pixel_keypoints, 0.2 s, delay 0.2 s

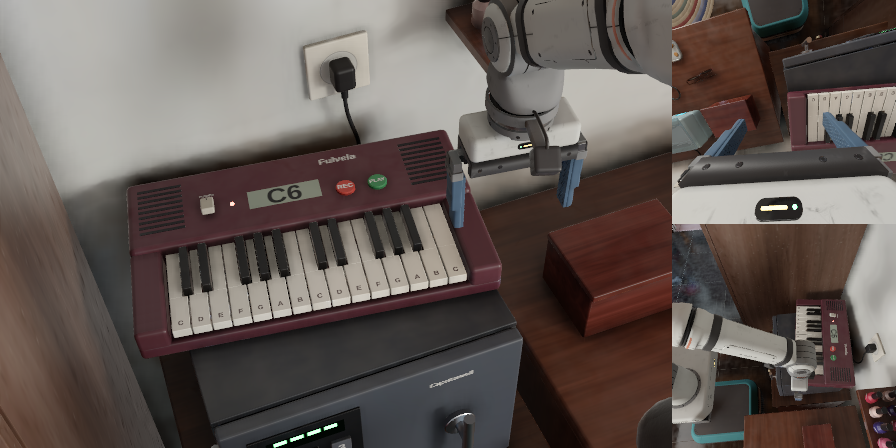R 188 -22 974, 7 67 74, -98 19 -8, 110. Camera 836, -7 -68 -73

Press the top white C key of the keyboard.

R695326447744443452624478451
